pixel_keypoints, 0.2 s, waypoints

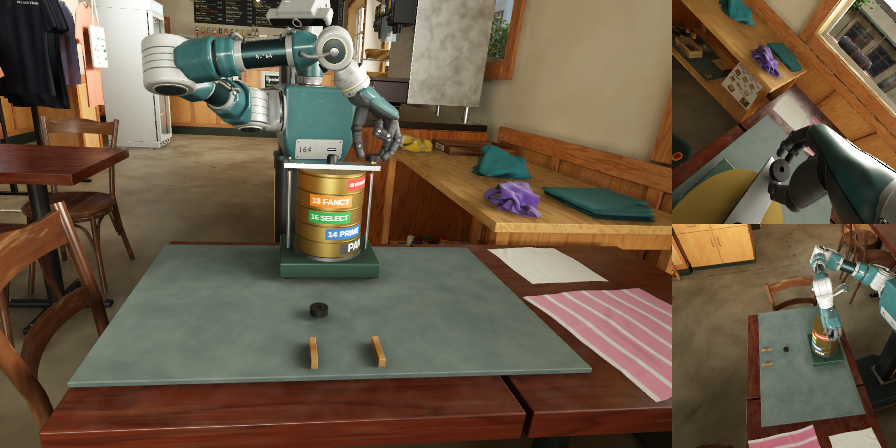R 77 -150 896, -7 95 32, 95 -4 32, 35, tips 17 22 124, 25 72 125, 5 71 126, -10 41 58, -22 41 52. Base. Camera 412, 6 -94 -33

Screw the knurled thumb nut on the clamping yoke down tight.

R541304501526394488545392514t498499500i499501500m500501500r500499503l501498502 B500500500
